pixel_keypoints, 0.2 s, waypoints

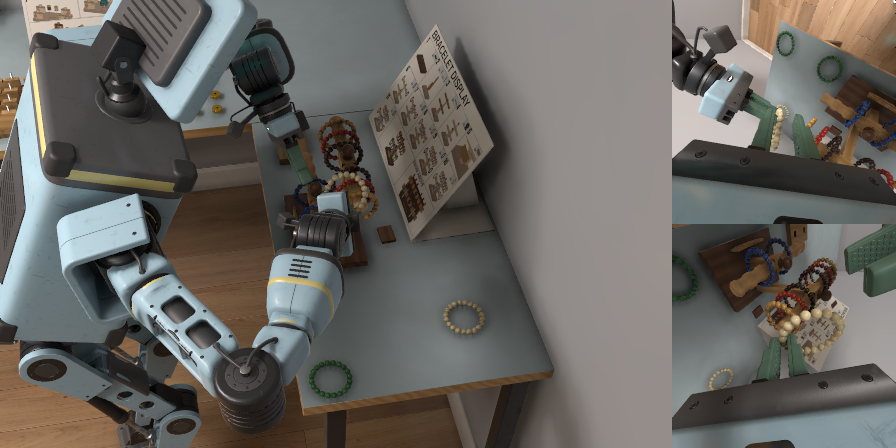R 23 -19 1680, 23 -19 96, -13 -98 -16, 11. L -60 -90 1661, 39 88 27, -23 -19 95, 25. Base. Camera 1481, 1 -67 -74

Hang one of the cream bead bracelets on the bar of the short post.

R488494500503481499502461499 L441338500465424500469429500 B500500500
